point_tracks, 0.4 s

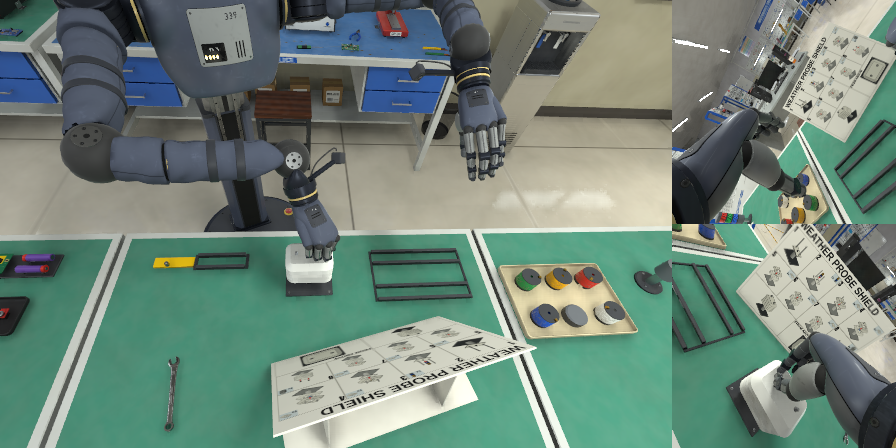R -30 58 714, -8 59 80, 56 69 -46, 0, tips 15 37 125, 17 57 127, 6 44 77, -9 40 68, -21 39 62. L 269 -125 636, 20 81 55, 13 -57 81, 92, tips 15 6 124, 21 -101 125, 4 -100 126, -12 -101 122, -27 -97 106. Camera 763, 8 -59 -80
0: (324.2, 216.5, 0.617)
1: (319.2, 245.5, 0.718)
2: (324.0, 252.0, 0.709)
3: (0.015, 0.037, 0.125)
4: (0.017, 0.057, 0.127)
5: (0.006, 0.044, 0.077)
6: (-0.009, 0.040, 0.068)
7: (-0.021, 0.039, 0.062)
10: (470.5, 99.7, 0.570)
11: (463.2, 150.1, 0.681)
12: (475.1, 173.3, 0.591)
13: (0.015, 0.006, 0.124)
14: (0.021, -0.101, 0.125)
15: (0.004, -0.100, 0.126)
16: (-0.012, -0.101, 0.122)
17: (-0.027, -0.097, 0.106)

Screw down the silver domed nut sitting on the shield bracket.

0: (324.2, 216.4, 0.617)
1: (318.4, 244.4, 0.720)
2: (324.8, 253.0, 0.708)
3: (0.014, 0.031, 0.124)
4: (0.017, 0.061, 0.126)
6: (-0.009, 0.040, 0.067)
7: (-0.021, 0.039, 0.061)
10: (470.5, 99.6, 0.571)
11: (463.2, 150.1, 0.681)
12: (475.1, 173.2, 0.591)
16: (-0.012, -0.100, 0.121)
17: (-0.028, -0.100, 0.105)
